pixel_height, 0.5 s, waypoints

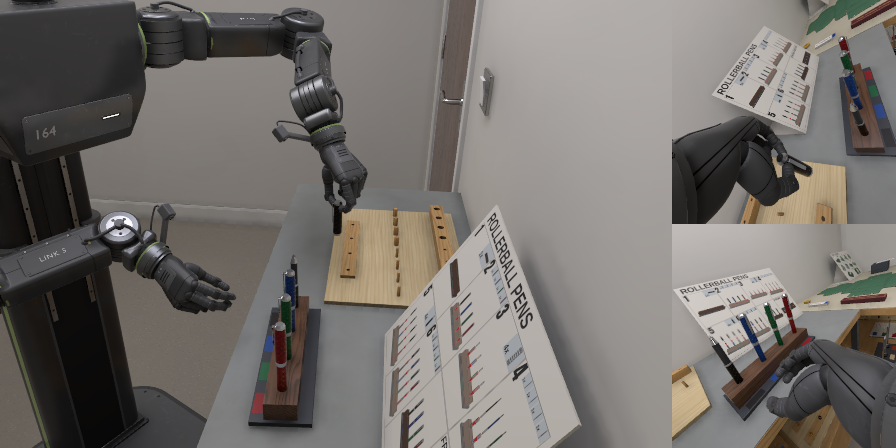R -177 543 777, 80 53 28, 32 0 -95, 26, tips 13 20 104, 20 58 105, 5 59 105, -8 34 55, -18 33 50. L 16 435 886, 0 100 0, -61 0 79, 4, tips 15 -27 91, 16 -50 92, 5 -38 53, -9 -35 47, -18 -35 43. Base. Camera 616, 1 46 89, 100 -2 0

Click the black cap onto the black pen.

R224292073500500500501t500500500i500500500m500500500r500500500l500500500 L295216215500498501496t502482490i503517488m500500500r500500500l500500500 B500500500
